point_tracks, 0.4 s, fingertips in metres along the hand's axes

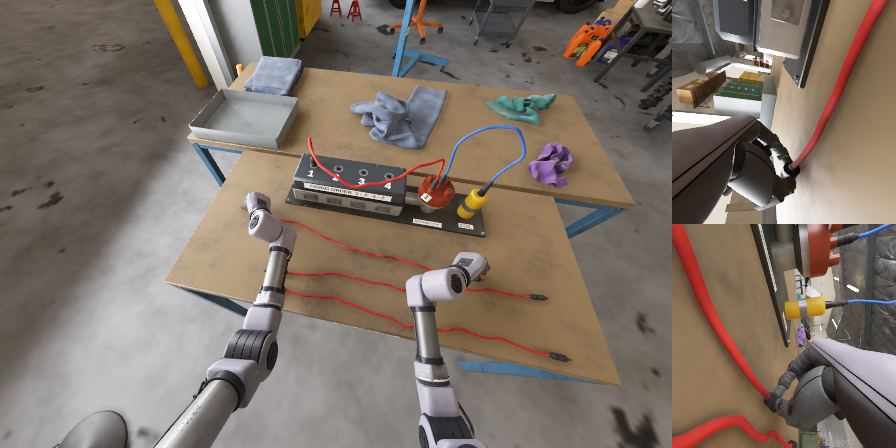R 425 157 692, 69 51 52, 39 -86 33, 0, tips 12 39 122, 21 51 123, 5 45 64, -12 42 57, -28 40 52. L -303 -50 822, -67 17 73, -16 92 -36, 2, tips 15 -35 123, 22 -59 125, 5 -45 62, -12 -43 56, -28 -41 51. Base. Head 0 59. Camera 697, 0 -51 -86
0: (456.9, 257.2, 0.630)
1: (472.1, 276.8, 0.689)
2: (473.3, 270.7, 0.695)
3 thumb: (0.012, 0.039, 0.122)
4 index: (0.021, 0.051, 0.123)
5 middle: (0.005, 0.045, 0.064)
6 ring: (-0.012, 0.042, 0.057)
7 little: (-0.028, 0.040, 0.052)
10: (267.1, 201.7, 0.735)
11: (251.6, 212.1, 0.818)
12: (253.4, 206.7, 0.826)
13 thumb: (0.015, -0.035, 0.123)
14 index: (0.022, -0.059, 0.125)
15 middle: (0.005, -0.045, 0.062)
16 ring: (-0.012, -0.043, 0.056)
17 little: (-0.028, -0.041, 0.051)
base: (0.000, 0.000, 0.000)
head: (-0.001, 1.031)

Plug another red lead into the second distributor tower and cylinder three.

0: (457.1, 257.5, 0.629)
1: (472.3, 277.1, 0.688)
2: (473.4, 271.1, 0.695)
3 thumb: (0.016, 0.041, 0.122)
4 index: (0.021, 0.049, 0.123)
5 middle: (0.005, 0.044, 0.068)
6 ring: (-0.012, 0.041, 0.061)
7 little: (-0.028, 0.039, 0.055)
10: (267.0, 201.7, 0.734)
11: (251.6, 211.9, 0.818)
12: (253.2, 207.0, 0.825)
13 thumb: (0.019, -0.053, 0.116)
14 index: (0.020, -0.042, 0.117)
17 little: (-0.027, -0.040, 0.051)
